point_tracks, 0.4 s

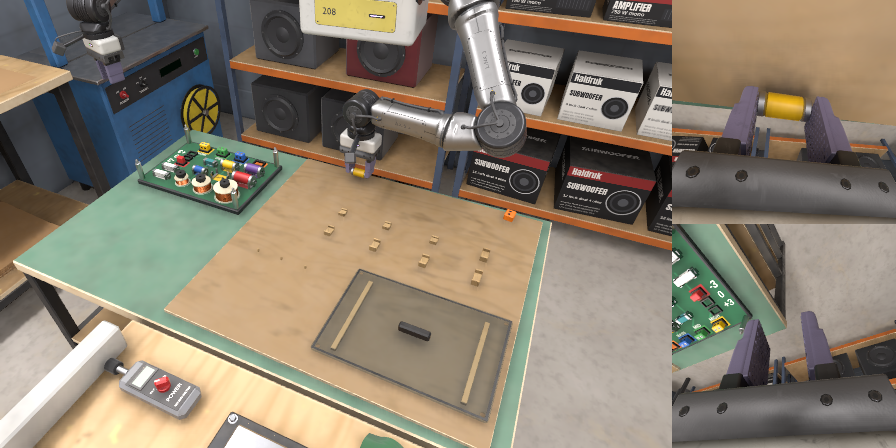R -594 -395 1242, 1 76 65, -75 -43 51, 32. L 64 -148 1240, 1 75 66, -89 -30 35, 45. Base. Camera 744, 0 -75 -66
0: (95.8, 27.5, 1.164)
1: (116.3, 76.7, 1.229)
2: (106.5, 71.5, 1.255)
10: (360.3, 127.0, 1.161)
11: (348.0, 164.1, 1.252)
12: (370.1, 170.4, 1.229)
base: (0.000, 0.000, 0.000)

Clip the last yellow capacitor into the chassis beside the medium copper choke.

10: (361.2, 102.8, 1.118)
11: (350.1, 143.5, 1.207)
12: (369.5, 148.6, 1.188)
